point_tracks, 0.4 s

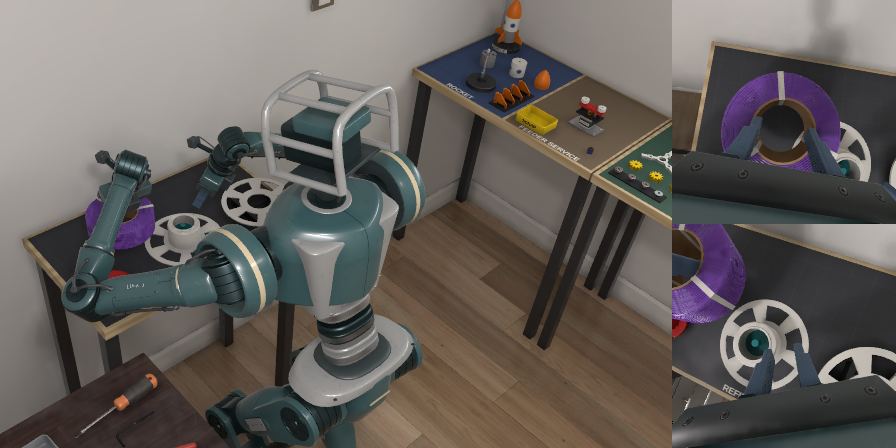R -338 -65 1991, -48 60 64, 21 -63 75, 28. L -516 -33 1907, -34 44 83, 78 -35 51, 60. Base. Camera 1393, 8 -75 -66
0: (218.1, 166.2, 1.914)
1: (196.2, 203.0, 1.973)
2: (202.8, 191.3, 2.009)
10: (125.2, 185.0, 1.807)
11: (134.3, 203.5, 1.927)
12: (103.5, 215.0, 1.886)
base: (0.000, 0.000, 0.000)

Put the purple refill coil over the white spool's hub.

0: (248.5, 152.3, 1.979)
1: (226.7, 188.2, 2.039)
2: (233.1, 177.1, 2.075)
10: (163.9, 171.4, 1.805)
11: (179.9, 189.9, 1.929)
12: (139.3, 199.3, 1.891)
